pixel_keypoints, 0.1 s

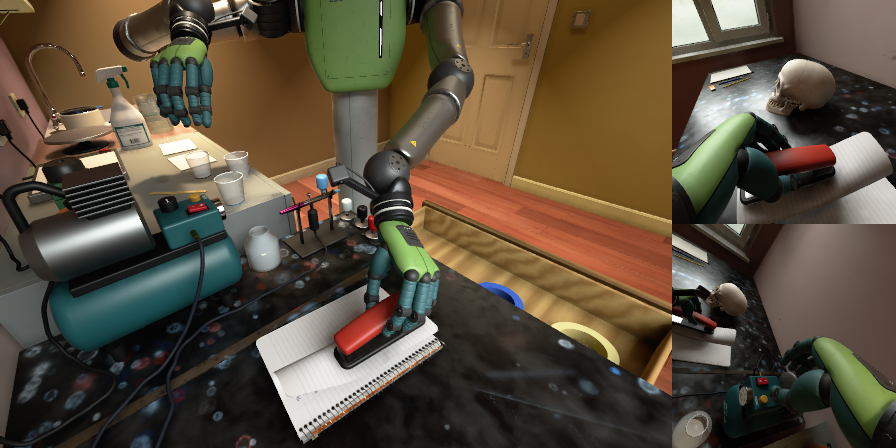R -224 -176 518, 8 96 27, 5 27 -96, 34, tips 18 36 125, 21 85 125, 4 85 125, -12 86 122, -27 84 111. L 64 131 426, -30 94 13, -52 -28 81, 24, tips 15 -22 124, 20 -65 126, 4 -59 125, -12 -56 122, -28 -60 109. Camera 1189, -6 -84 -53

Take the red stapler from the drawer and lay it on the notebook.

R351221500372343496361340505t500500500i500501500m500500500r500500500l500501500 L574523505539637491553654520t502479495i500517494m500502499r500502499l500500500
